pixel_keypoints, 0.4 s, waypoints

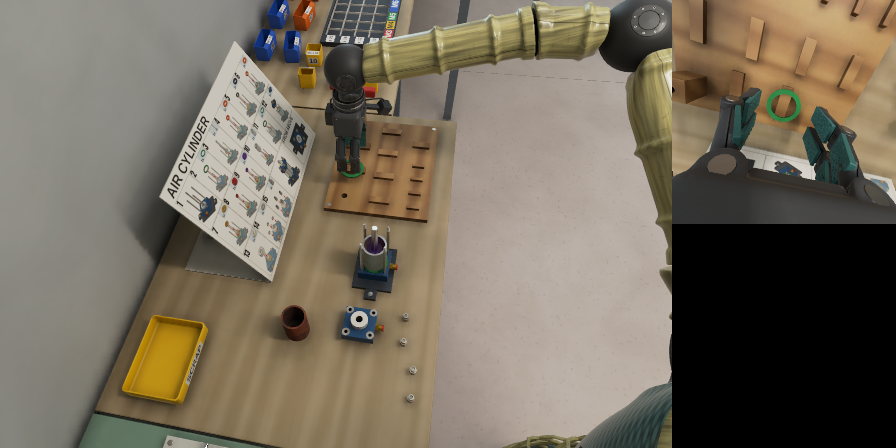R 35 -158 1132, 6 57 82, -19 82 -55, 67. Base. Camera 921, -7 -56 -83

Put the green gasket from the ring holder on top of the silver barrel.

R513354533 B500500500
